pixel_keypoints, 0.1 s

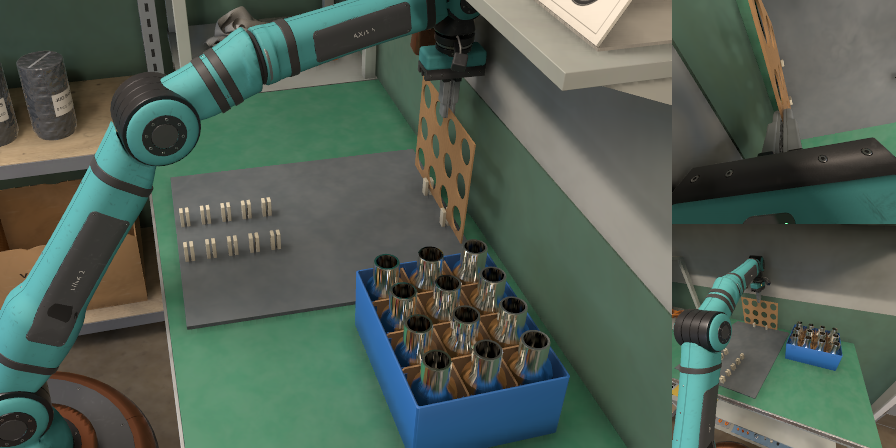R 206 -212 1484, -1 81 59, -98 12 -18, 2. Base. Camera 937, 0 -81 -59

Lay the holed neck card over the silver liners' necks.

R614195475612289476604290477 B500500500
